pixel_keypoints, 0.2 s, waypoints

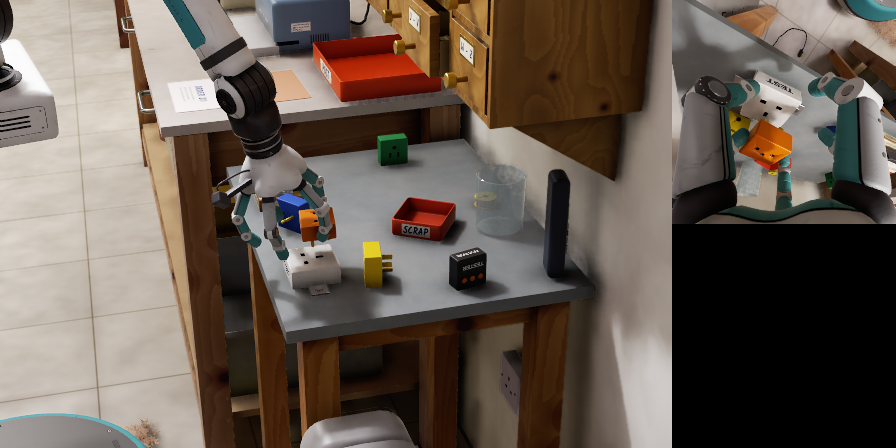R -71 8 1747, 24 80 55, 19 -59 78, 96, tips 0 -56 147, 54 -17 147, 33 45 147, -33 46 147, -54 -18 147. Base. Camera 872, -3 -89 -45

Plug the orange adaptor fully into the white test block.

R427422498443550493454493495t500500500i500500500m500500500r500497500l502502500
